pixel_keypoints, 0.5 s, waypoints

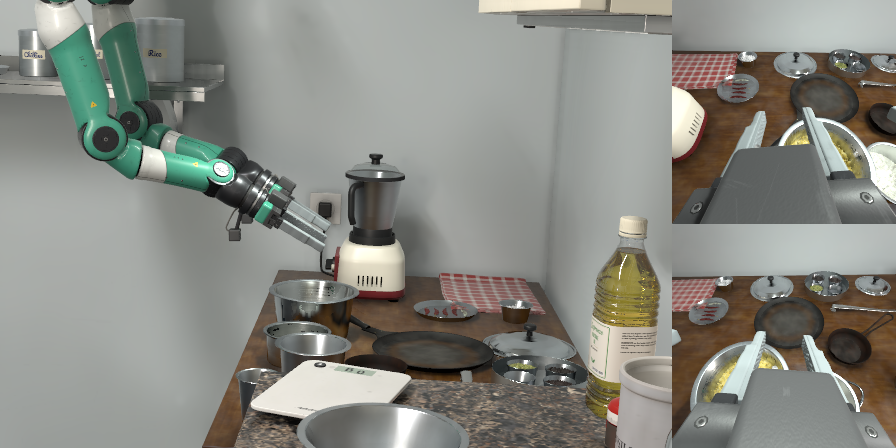R -34 35 2169, 85 52 12, -5 31 -95, 46. L -25 2 2339, 84 54 0, -5 7 -100, 46. Base. Camera 683, 4 -98 -19

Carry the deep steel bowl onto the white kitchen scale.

R431551509 L441522508485569508486564508
